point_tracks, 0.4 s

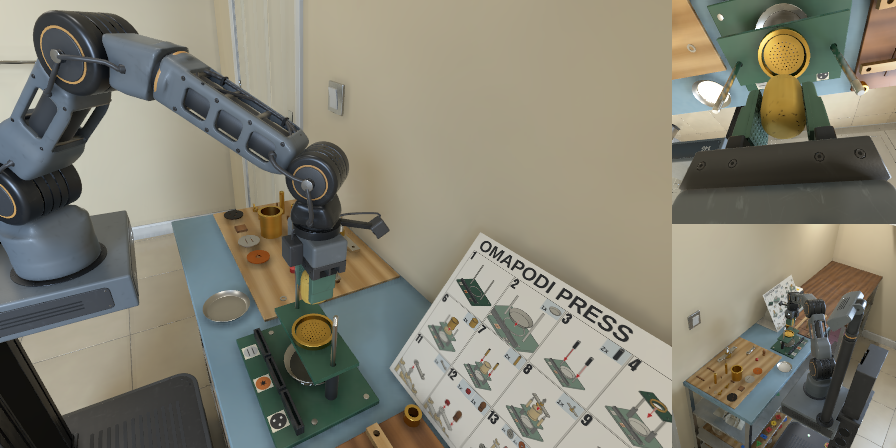R -35 96 557, -6 87 50, 47 46 -75, 37. Base. Camera 557, 5 -87 -49
0: (315.8, 217.2, 0.497)
1: (305.8, 272.9, 0.578)
2: (321.3, 294.3, 0.535)
base: (0.000, 0.000, 0.000)

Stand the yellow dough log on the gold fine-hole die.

0: (314.4, 255.0, 0.532)
1: (305.8, 303.1, 0.612)
2: (320.4, 325.0, 0.569)
